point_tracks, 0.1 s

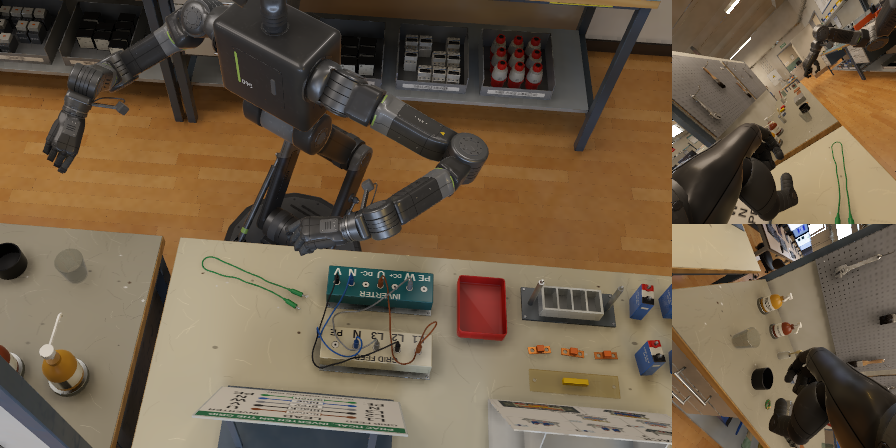R -688 -153 1843, -52 54 66, 4 79 -62, 14, tips 18 27 106, 17 68 108, 6 43 74, -10 40 66, -22 39 60. L -79 47 1696, -43 47 77, 90 23 36, 10, tips 17 -29 106, 18 -65 107, 7 -43 74, -10 -40 66, -21 -39 59. Base. Camera 1716, 1 -53 -85
0: (74.7, 132.0, 1.764)
1: (62.2, 157.0, 1.853)
2: (59.6, 166.9, 1.833)
3: (0.018, 0.027, 0.106)
4: (0.017, 0.068, 0.108)
5: (0.006, 0.043, 0.074)
6: (-0.010, 0.040, 0.066)
7: (-0.022, 0.039, 0.060)
10: (322.6, 218.2, 1.604)
11: (306.9, 244.6, 1.702)
12: (294.8, 241.7, 1.691)
13: (0.017, -0.029, 0.106)
14: (0.018, -0.065, 0.107)
15: (0.007, -0.043, 0.074)
16: (-0.010, -0.040, 0.066)
17: (-0.021, -0.039, 0.059)
base: (0.000, 0.000, 0.000)

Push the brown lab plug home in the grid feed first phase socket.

0: (74.4, 132.2, 1.764)
1: (61.9, 157.1, 1.854)
2: (59.4, 166.9, 1.833)
10: (322.3, 218.2, 1.604)
11: (306.6, 244.6, 1.702)
12: (294.5, 241.6, 1.691)
13: (0.017, -0.028, 0.106)
14: (0.017, -0.066, 0.107)
base: (0.000, 0.001, 0.004)
